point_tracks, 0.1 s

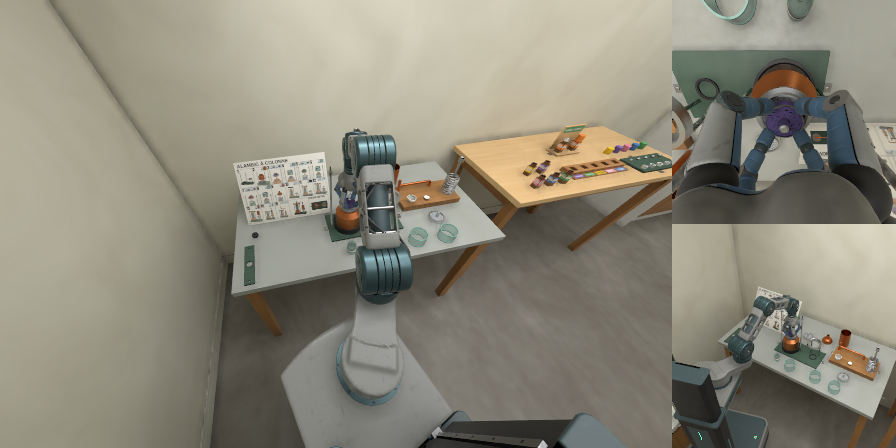R 59 -101 993, 0 67 74, -85 -39 35, 43, tips 0 -30 157, 31 0 157, 0 31 157, -31 0 157. Base. Camera 837, 0 -67 -75
0: (349.7, 178.1, 0.903)
1: (354.6, 202.7, 0.982)
2: (342.3, 197.7, 1.004)
3: (0.000, -0.030, 0.157)
4: (0.031, 0.000, 0.157)
5: (0.000, 0.031, 0.157)
6: (-0.031, 0.000, 0.157)
base: (0.000, 0.000, 0.000)

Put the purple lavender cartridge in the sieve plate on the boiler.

0: (349.7, 178.1, 0.903)
1: (354.9, 202.9, 0.981)
2: (342.1, 197.6, 1.004)
3: (0.000, -0.032, 0.157)
4: (0.033, 0.000, 0.157)
5: (0.000, 0.034, 0.157)
6: (-0.033, 0.000, 0.157)
